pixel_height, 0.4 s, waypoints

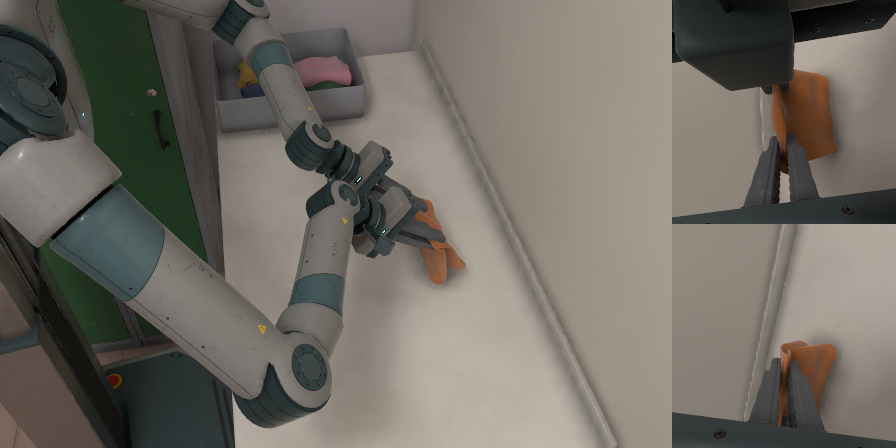R 173 912 807, 73 63 27, -60 78 -19, 10. L 148 911 886, 80 60 -3, -60 78 -18, 10. Base. Camera 1029, -1 73 68, 100 1 0

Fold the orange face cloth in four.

R394265071503500492497 L379233071502500492495 B500500500
